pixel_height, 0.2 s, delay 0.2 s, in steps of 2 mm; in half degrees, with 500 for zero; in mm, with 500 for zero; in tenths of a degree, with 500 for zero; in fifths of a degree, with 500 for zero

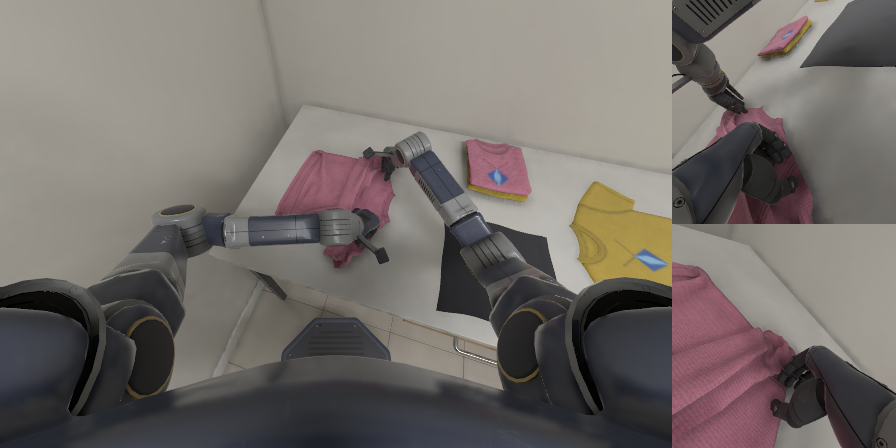R 174 592 542, 0 100 0, 2 0 100, 25, tips 15 27 124, 21 67 125, 4 67 125, -13 68 121, -28 70 109. L 84 591 289, 0 100 0, -65 0 -76, 26, tips 15 -26 124, 21 -67 126, 4 -67 125, -12 -68 122, -28 -70 109. Base. Head 0 60. Camera 1409, 0 87 50, 100 0 0

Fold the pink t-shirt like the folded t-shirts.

R385173408500500500499t500500500i500500500m500500500r500500500l500500500 L364238408500500500499t500500500i500501500m500500500r500500500l500500500 B500500500 E500499
